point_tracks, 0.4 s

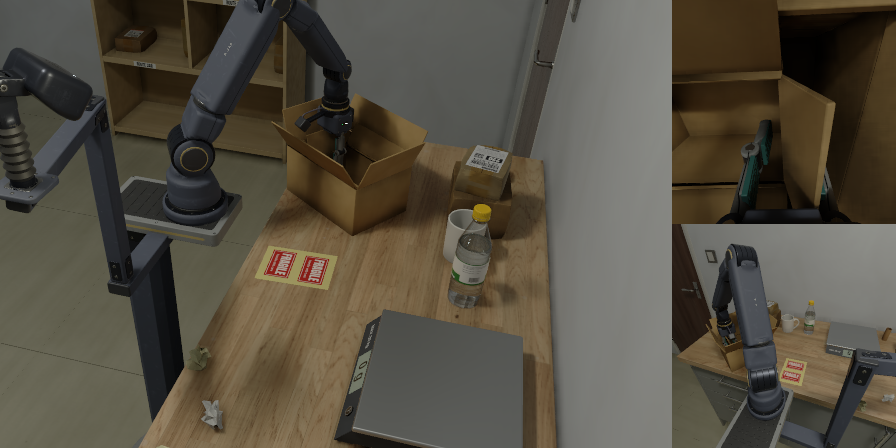R -9 -155 1565, -5 81 58, -65 -47 60, 28. Camera 856, 5 -81 -58
0: (333.8, 112.8, 1.495)
1: (337.9, 162.4, 1.551)
2: (324.9, 154.2, 1.580)

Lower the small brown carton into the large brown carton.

0: (333.0, 93.2, 1.474)
1: (337.1, 144.2, 1.529)
2: (324.0, 136.2, 1.558)
